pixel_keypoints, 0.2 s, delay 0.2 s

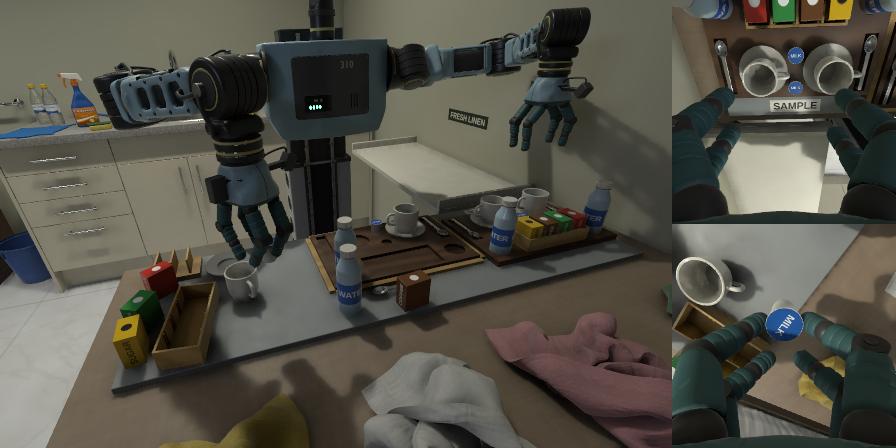R -115 37 494, 4 89 45, 79 25 -57, 22, tips 19 -19 131, 19 20 131, -19 16 130, -19 -15 130. L 456 -188 762, 4 89 45, -97 15 -21, 79, tips 19 48 131, 19 -47 132, -19 -48 131, -19 48 131. Base. Camera 420, -4 -89 -45

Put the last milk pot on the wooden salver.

R472368641472474618484480639t500504499i500494498m500499500r500501500 L713289500680378499719371501t500500501i500500500m500500500r500501500 B500500500
